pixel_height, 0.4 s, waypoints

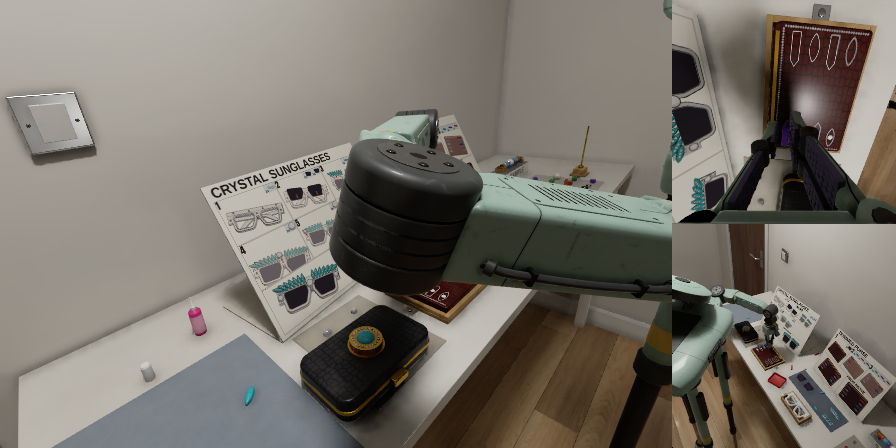R 129 329 581, -1 100 0, 74 0 -67, 14. Base. Camera 401, -4 39 92, 100 10 0

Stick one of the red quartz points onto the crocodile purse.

R436231074499446502512 B500500500
